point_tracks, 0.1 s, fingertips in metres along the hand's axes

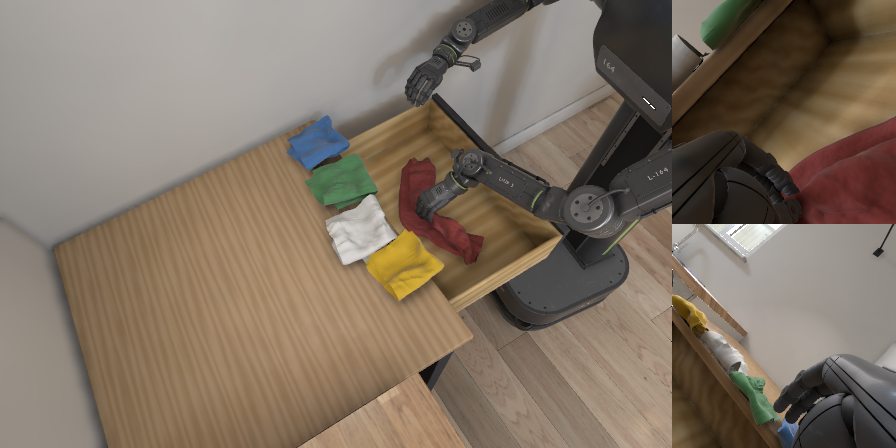R 221 -322 1206, -38 80 47, -50 25 -83, 34, tips 12 16 105, 18 62 105, 3 62 105, -10 63 102, -23 64 92. L 247 -38 1253, -1 51 86, 94 -28 18, 0, tips 14 -38 102, 18 -50 105, 4 -48 105, -11 -44 102, -23 -45 91. Base. Camera 1802, -9 -48 -87
0: (441.5, 56.3, 1.149)
1: (422.7, 100.2, 1.228)
2: (415.6, 100.9, 1.183)
3 thumb: (0.012, 0.016, 0.105)
4 index: (0.018, 0.062, 0.105)
5 middle: (0.003, 0.062, 0.105)
6 ring: (-0.010, 0.063, 0.102)
7 little: (-0.023, 0.064, 0.092)
10: (434.1, 183.4, 1.150)
11: (428.9, 208.3, 1.255)
12: (422.2, 210.3, 1.252)
13 thumb: (0.014, -0.038, 0.102)
14 index: (0.018, -0.050, 0.105)
15 middle: (0.004, -0.048, 0.105)
16 ring: (-0.011, -0.044, 0.102)
17 little: (-0.023, -0.045, 0.091)
base: (0.000, 0.000, 0.000)

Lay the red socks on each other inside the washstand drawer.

10: (423.8, 187.8, 1.152)
11: (421.9, 211.2, 1.257)
12: (415.2, 213.5, 1.255)
13 thumb: (0.015, -0.051, 0.096)
14 index: (0.017, -0.039, 0.101)
15 middle: (0.004, -0.044, 0.103)
16 ring: (-0.011, -0.045, 0.102)
